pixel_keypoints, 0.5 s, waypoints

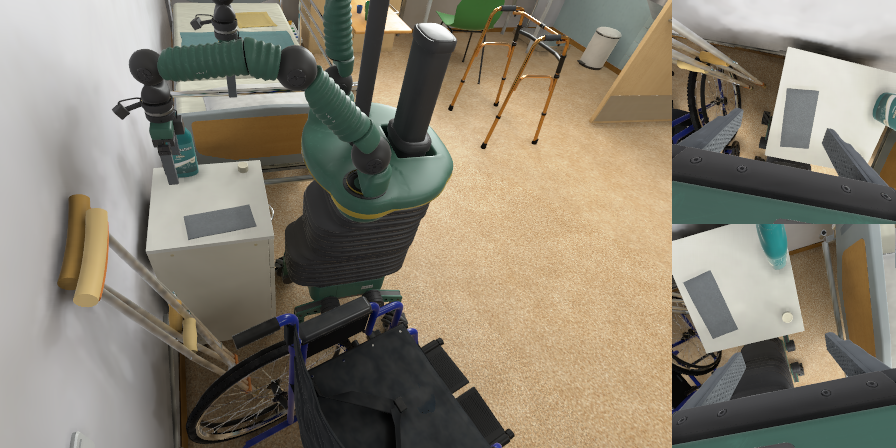R -329 -442 1220, -10 68 73, -24 -73 64, 110. L -423 -155 1012, -10 68 73, -24 -73 64, 110. Base. Camera 1708, 10 -68 -73

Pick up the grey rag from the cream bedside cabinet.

R391232500 L342361544355401529346434552 B500500500
